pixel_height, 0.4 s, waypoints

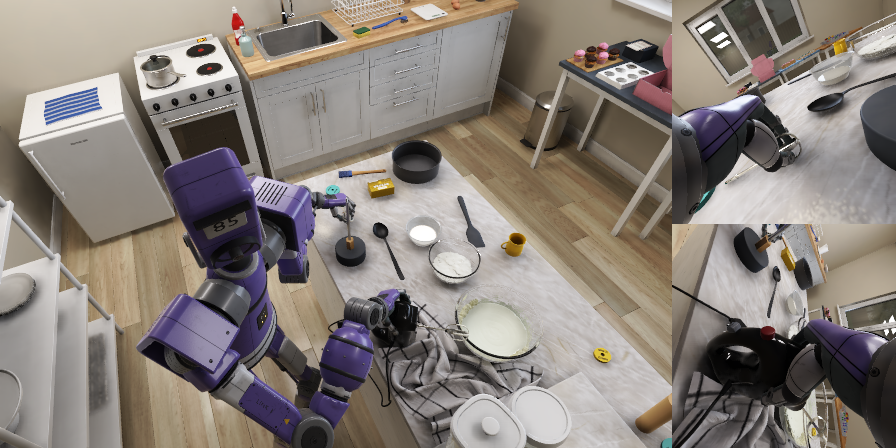R 100 1066 610, 49 86 -9, 18 0 98, 76, tips 21 2 125, 20 94 127, 2 92 125, -14 93 122. L -38 1180 1119, 37 93 -1, -87 34 -37, 12, tips 15 -30 123, 22 -54 125, 4 -60 123, -13 -58 121. Base. Camera 1209, -5 73 68, 100 7 0

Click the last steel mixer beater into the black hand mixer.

R397316140500500500485t504555486i501477501m500487499r501502500 L347208073500500500488t501483495i499513495m500500500r501503499 B500500500
